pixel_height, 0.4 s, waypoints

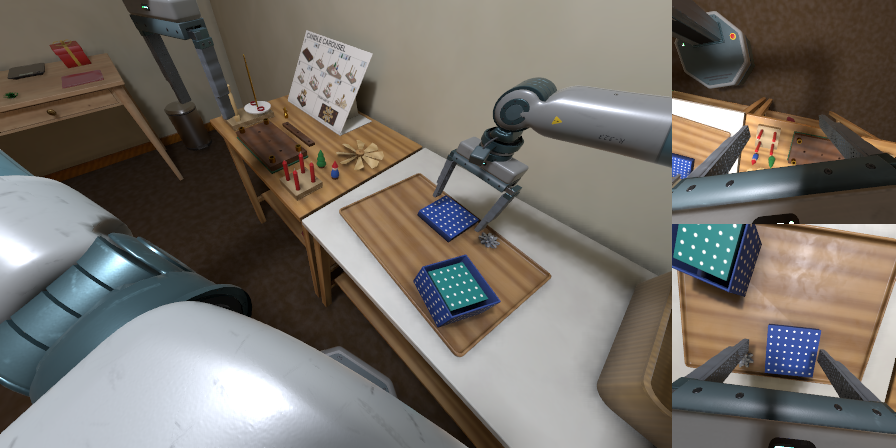R 318 436 390, -1 100 -1, -51 1 86, 128. L -280 219 494, 0 100 0, -86 0 51, 128. Base. Camera 525, 0 79 61, 100 0 0

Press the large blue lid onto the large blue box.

R453207057502497499500 L203103306 B500501501
